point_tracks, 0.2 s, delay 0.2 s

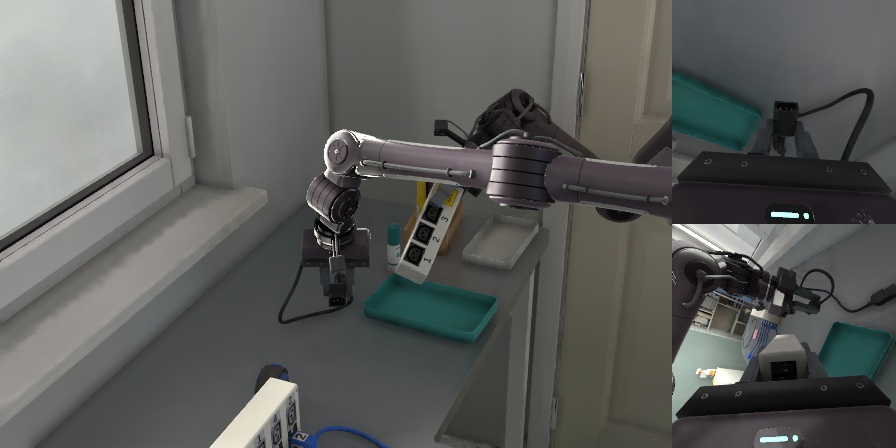R 167 -28 1610, -62 66 -42, -16 41 90, 46. L 4 110 1617, 4 73 68, -100 0 6, 29. Camera 1690, -4 -89 -45
0: (471.0, 162.2, 1.661)
1: (437.0, 198.3, 1.581)
2: (427.2, 214.8, 1.640)
10: (334.7, 236.6, 1.535)
11: (323.1, 286.7, 1.618)
12: (351.4, 286.9, 1.615)

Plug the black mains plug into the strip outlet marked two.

0: (471.0, 162.3, 1.660)
1: (436.2, 199.5, 1.585)
2: (427.9, 213.6, 1.634)
10: (336.3, 242.4, 1.472)
11: (337.4, 291.7, 1.558)
12: (348.7, 294.0, 1.552)
